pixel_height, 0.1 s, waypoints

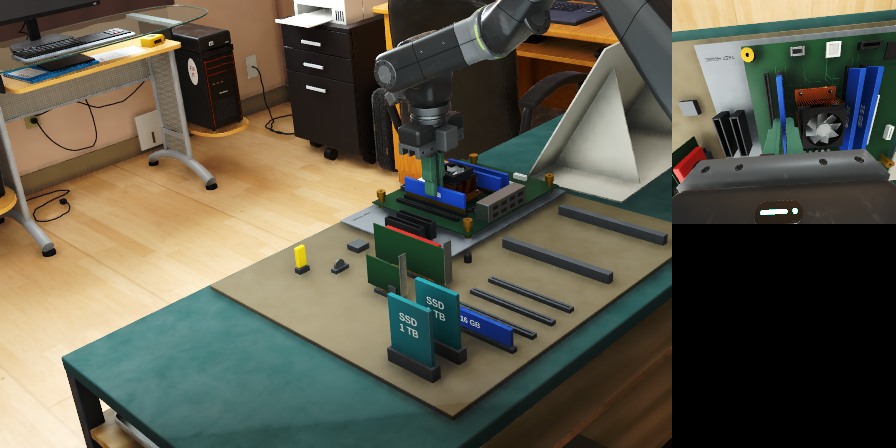R 108 605 1380, 0 100 0, 74 0 68, 5. Base. Camera 670, -4 43 90, 100 10 0

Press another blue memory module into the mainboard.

R433189059500501500495 B500500501
